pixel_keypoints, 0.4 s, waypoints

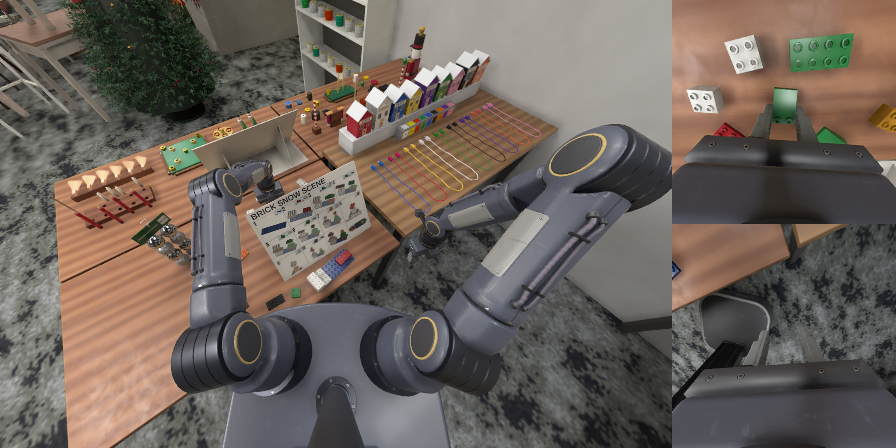R 283 112 781, 0 53 85, 95 -27 17, 42. L -277 -82 1009, 0 53 85, 91 -35 22, 30. Base. Head 0 58. Camera 835, 0 -53 -85

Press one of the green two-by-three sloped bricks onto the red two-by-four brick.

L431437467440464467436466474 B500500500 E500499
